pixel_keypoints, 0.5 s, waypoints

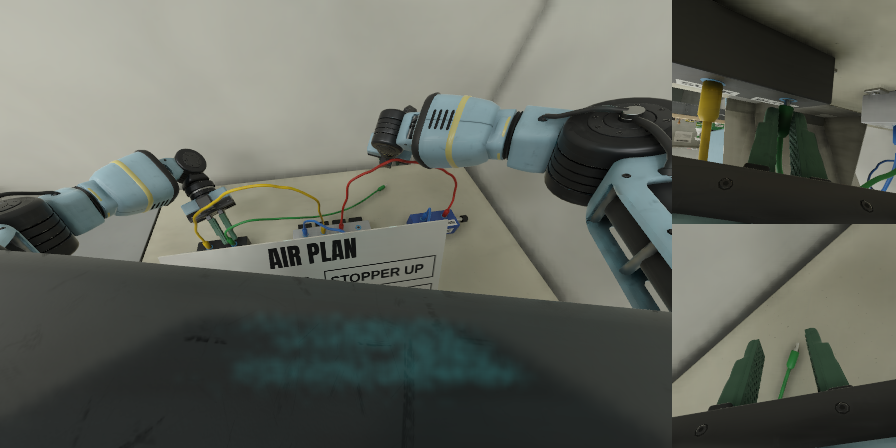R 162 -195 670, 22 -2 97, 93 30 -21, 40. L -281 36 588, 48 88 6, 84 -48 24, 12. Base. Head 6 55. Camera 573, 0 -57 -82

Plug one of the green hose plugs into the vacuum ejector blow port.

R553382501543397501562404501 L369461495397519499389524504
